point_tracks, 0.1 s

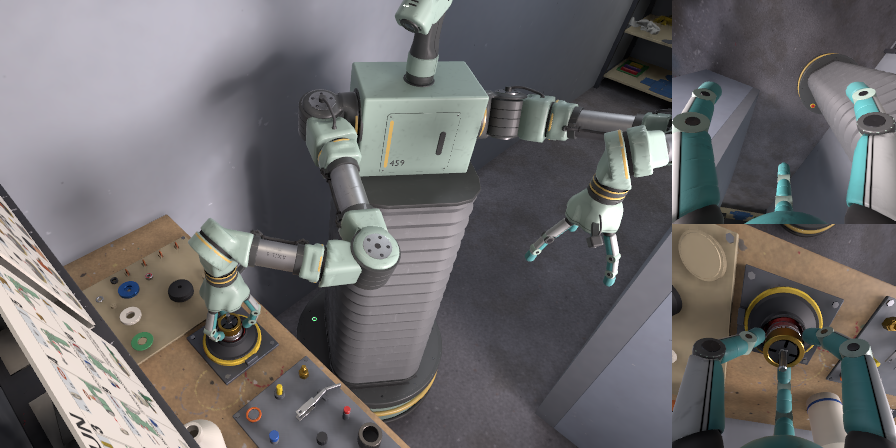R -222 205 1005, -5 72 70, 54 61 -58, 50, tips 0 -33 147, 28 17 147, -29 17 147. L 458 56 939, -5 72 70, -99 5 -13, 142, tips 0 82 147, 71 -41 147, -71 -41 147. Base. Camera 929, 5 -72 -69
0: (222.7, 284.9, 0.922)
1: (222.2, 309.0, 1.026)
2: (235.9, 333.3, 0.985)
3: (0.000, -0.033, 0.147)
4: (0.028, 0.017, 0.147)
5: (-0.029, 0.017, 0.147)
10: (596.0, 206.0, 0.856)
11: (530.7, 254.0, 0.929)
12: (607.7, 249.1, 0.949)
13: (0.000, 0.082, 0.147)
14: (0.071, -0.041, 0.147)
15: (-0.071, -0.041, 0.147)
base: (0.000, 0.000, 0.000)

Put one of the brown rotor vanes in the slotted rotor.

0: (222.4, 283.5, 0.919)
1: (222.0, 307.8, 1.023)
2: (235.7, 332.1, 0.982)
3: (0.000, -0.032, 0.147)
5: (-0.028, 0.017, 0.147)
10: (595.9, 205.9, 0.856)
11: (530.6, 254.0, 0.929)
12: (607.7, 249.1, 0.949)
